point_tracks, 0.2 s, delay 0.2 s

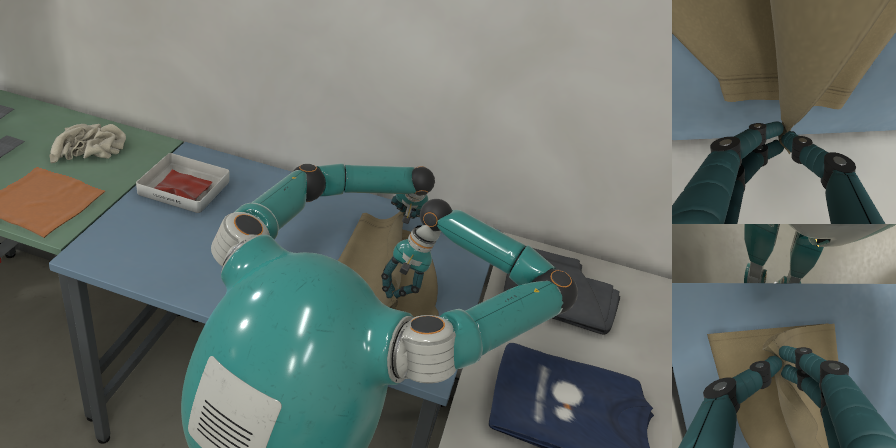R 137 159 1711, -37 77 53, -88 -48 9, 0, tips 0 -11 145, 12 2 147, -12 3 146. L 201 -42 2079, -8 30 95, -94 -34 2, 0, tips 0 6 146, 12 -9 147, -12 -7 147. Base. Camera 2093, 9 -80 -60
0: (413.5, 252.3, 1.647)
1: (395.9, 291.7, 1.710)
2: (388.5, 287.7, 1.712)
3: (0.000, -0.011, 0.145)
4: (0.012, 0.002, 0.147)
5: (-0.012, 0.003, 0.146)
10: (412.0, 194.6, 1.965)
11: (401.1, 207.3, 2.080)
12: (407.6, 209.6, 2.079)
13: (0.000, 0.006, 0.146)
14: (0.012, -0.009, 0.147)
15: (-0.012, -0.007, 0.147)
base: (0.000, 0.000, 0.000)

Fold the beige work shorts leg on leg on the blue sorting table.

0: (418.4, 261.6, 1.655)
1: (399.4, 299.8, 1.718)
2: (392.2, 295.5, 1.719)
3: (0.000, 0.003, 0.138)
4: (0.012, -0.010, 0.140)
5: (-0.012, -0.008, 0.140)
10: (414.7, 199.4, 1.970)
11: (403.0, 211.4, 2.085)
12: (409.5, 213.8, 2.084)
13: (0.000, -0.004, 0.141)
14: (0.012, -0.002, 0.144)
15: (-0.012, 0.001, 0.144)
